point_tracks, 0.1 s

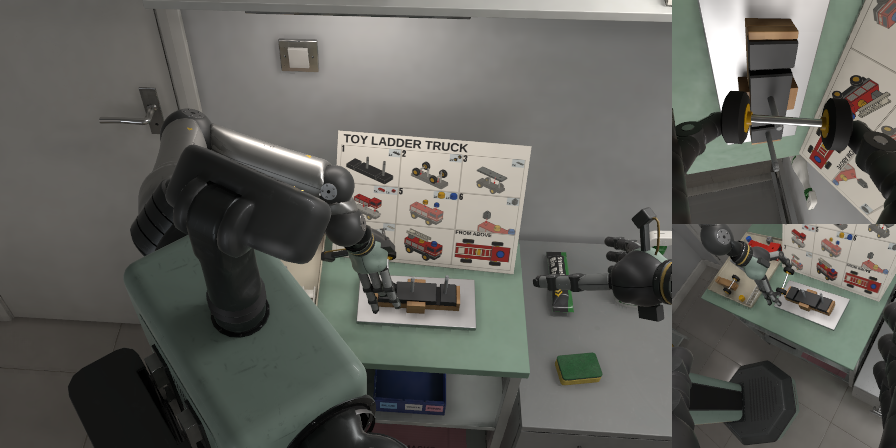R 365 67 1143, -49 -6 87, 86 -23 46, 126, tips 0 -75 145, 23 74 147, 0 74 147, -23 74 147. L 104 94 1613, 38 39 84, 4 -91 41, 80, tips 0 51 145, 23 -84 143, 0 -46 147, -23 -78 145. Base. Camera 1443, -3 -64 -77
0: (649.0, 277.8, 1.038)
1: (544.8, 280.7, 1.109)
2: (614.6, 255.7, 1.177)
3: (0.000, -0.075, 0.145)
4: (0.023, 0.074, 0.147)
5: (0.000, 0.074, 0.147)
6: (-0.023, 0.074, 0.147)
10: (365.3, 247.2, 1.512)
11: (385.2, 246.0, 1.633)
12: (384.6, 290.5, 1.592)
13: (0.000, 0.051, 0.145)
14: (0.023, -0.084, 0.143)
15: (0.000, -0.046, 0.147)
16: (-0.023, -0.078, 0.145)
base: (0.000, 0.000, 0.000)

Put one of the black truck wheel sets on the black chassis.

0: (649.1, 277.9, 1.038)
1: (545.0, 280.7, 1.109)
2: (614.7, 255.7, 1.177)
10: (393.8, 242.6, 1.527)
11: (412.1, 252.5, 1.642)
12: (411.4, 288.1, 1.598)
13: (0.000, 0.028, 0.143)
14: (0.023, -0.089, 0.140)
15: (0.000, -0.013, 0.141)
16: (-0.023, -0.079, 0.145)
